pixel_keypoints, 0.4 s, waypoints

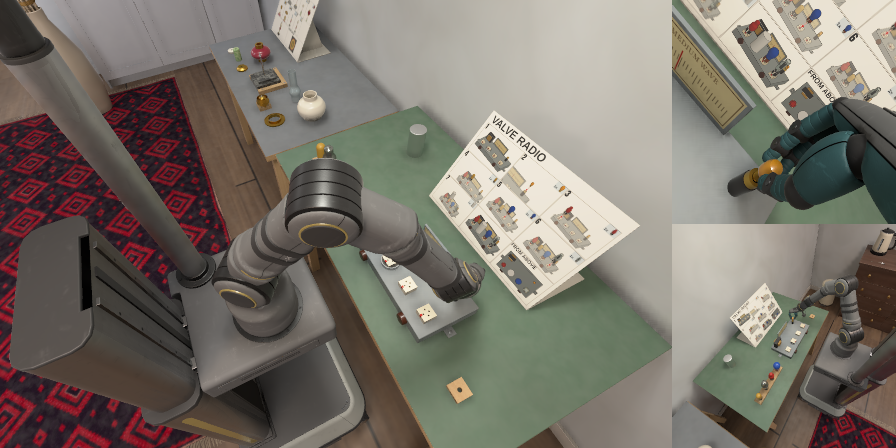R 290 145 790, 3 56 83, 83 -48 29, 7, tips 13 28 104, 21 48 106, 5 46 105. Base. Camera 835, -5 -59 -81

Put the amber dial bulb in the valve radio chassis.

R640557502621597503627590501t503513495i498489496m499495498 B500500500
